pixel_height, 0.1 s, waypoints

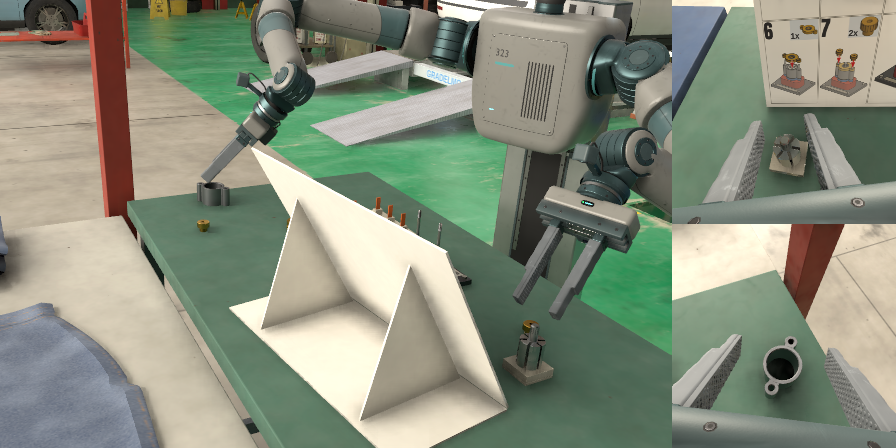R -244 482 1434, -66 75 6, 8 0 100, 91. L 302 451 831, -51 69 -51, -70 0 71, 44. Camera 564, 2 39 92, 100 -5 0

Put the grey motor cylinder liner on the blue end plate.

R211170075500500500500 L538300113500500500500
